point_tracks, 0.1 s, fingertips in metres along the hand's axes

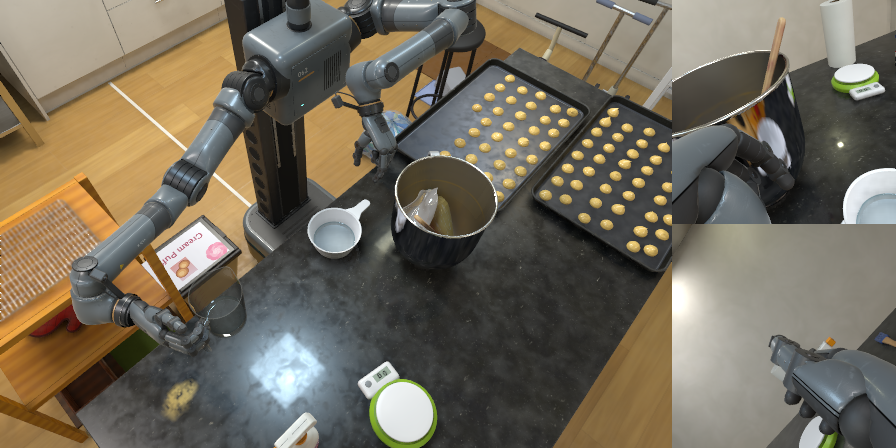R -253 162 898, 92 -32 22, 39 77 -51, 0, tips 67 95 79, 27 81 105, 6 85 111, -16 79 106. L 82 -139 1195, -26 72 65, -71 -59 37, 35, tips 17 -11 123, 27 -81 125, 6 -44 75, -13 -41 67. Camera 1111, 2 -55 -83
0: (138.1, 331.2, 0.872)
1: (200.8, 303.6, 0.903)
2: (203.4, 312.7, 0.893)
3 thumb: (0.067, 0.095, 0.079)
4 index: (0.027, 0.081, 0.105)
5 middle: (0.006, 0.085, 0.111)
6 ring: (-0.016, 0.079, 0.106)
10: (382.5, 127.7, 1.118)
11: (359.3, 162.1, 1.206)
12: (375.3, 173.9, 1.185)
13 thumb: (0.017, -0.011, 0.123)
14 index: (0.027, -0.081, 0.125)
15 middle: (0.006, -0.044, 0.075)
16 ring: (-0.013, -0.041, 0.067)

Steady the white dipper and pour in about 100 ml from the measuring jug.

0: (141.3, 334.4, 0.887)
1: (202.8, 307.1, 0.919)
2: (205.4, 316.0, 0.909)
3 thumb: (0.067, 0.095, 0.080)
4 index: (0.028, 0.081, 0.105)
6 ring: (-0.016, 0.079, 0.105)
10: (381.6, 133.0, 1.133)
11: (358.8, 166.5, 1.221)
12: (374.6, 178.2, 1.201)
15 middle: (0.006, -0.044, 0.074)
16 ring: (-0.013, -0.041, 0.066)
